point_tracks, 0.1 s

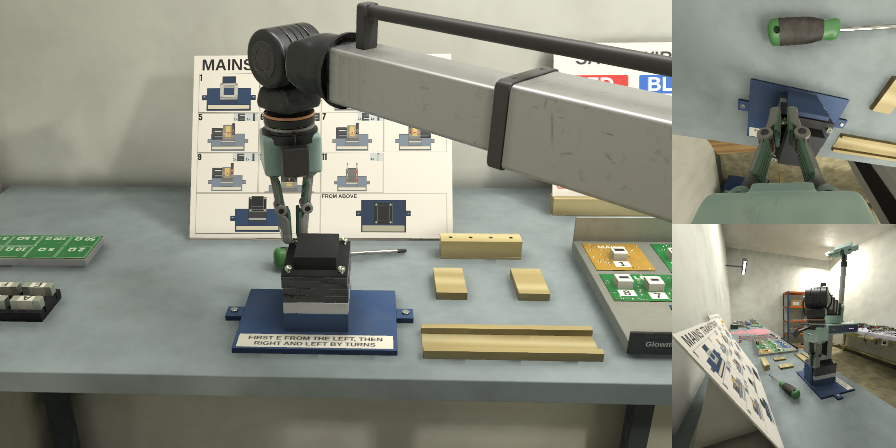R -55 7 960, 1 91 41, 98 -10 18, 8. Base. Camera 505, -2 -91 -41
0: (289.4, 141.0, 0.910)
1: (282.6, 229.3, 0.958)
2: (303.4, 227.3, 0.962)
base: (0.000, 0.000, 0.000)

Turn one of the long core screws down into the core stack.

0: (291.8, 140.8, 0.911)
1: (288.0, 227.7, 0.962)
2: (302.9, 228.5, 0.959)
